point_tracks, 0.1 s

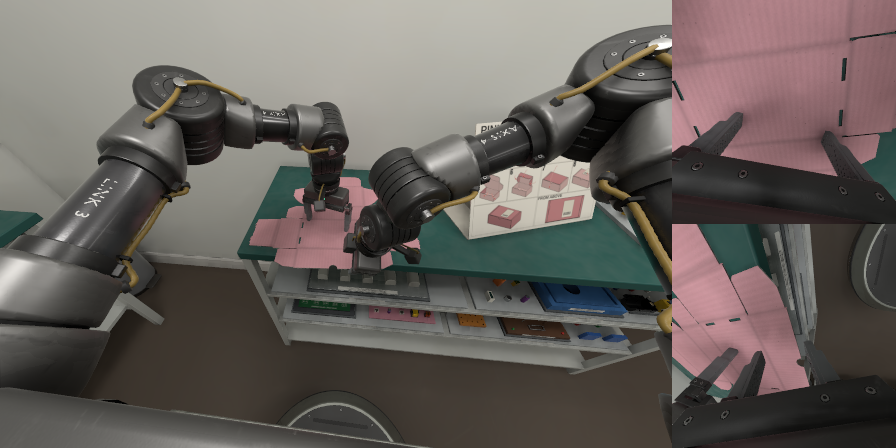R 45 82 541, -19 39 90, -10 90 -42, 55. L -25 -7 664, 0 70 72, -93 -27 26, 109. Base. Head 6 46. Camera 483, 0 -70 -71
0: (369.6, 241.0, 0.433)
1: (354.4, 242.4, 0.557)
2: (352.4, 272.5, 0.525)
10: (325.4, 187.7, 0.578)
11: (307.2, 214.9, 0.681)
12: (347.3, 226.4, 0.647)
base: (0.000, 0.000, 0.000)
head: (0.107, 0.796)

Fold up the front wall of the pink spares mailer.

0: (368.9, 242.8, 0.438)
1: (354.4, 243.0, 0.562)
2: (352.4, 272.9, 0.532)
10: (325.6, 189.4, 0.582)
11: (307.3, 216.2, 0.685)
12: (347.2, 227.7, 0.651)
